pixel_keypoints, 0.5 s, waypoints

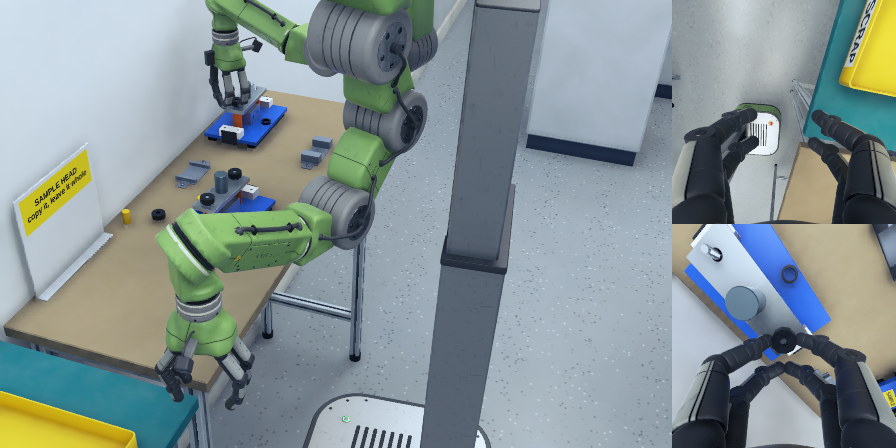R -253 -292 1906, -2 82 57, 56 48 -67, 23, tips 18 -19 146, 18 20 146, -18 7 144, -18 -7 144. L -183 234 1145, -2 82 57, -99 -11 13, 60, tips 18 38 147, 18 -38 147, -18 -38 147, -18 38 147. Base. Camera 1836, 2 -82 -57

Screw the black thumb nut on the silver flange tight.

R389243503392308506394321500t500499500i500502500m500502500r500498500 L366649500344736500401749500i500500500m500500500r500500500
